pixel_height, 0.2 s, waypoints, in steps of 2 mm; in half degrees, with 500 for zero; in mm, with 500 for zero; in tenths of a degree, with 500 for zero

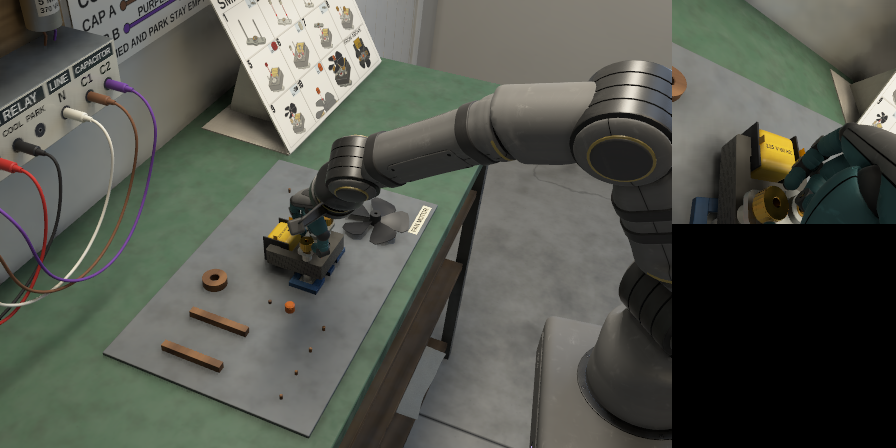R -15 675 779, 4 100 -1, -47 3 88, 17, tips 14 19 91, 14 60 92, 5 37 69. Base. Camera 1608, 2 63 77, 100 -3 0

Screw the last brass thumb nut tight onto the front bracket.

R306245466498467501499t500500500i499500500m500500494 B501501500
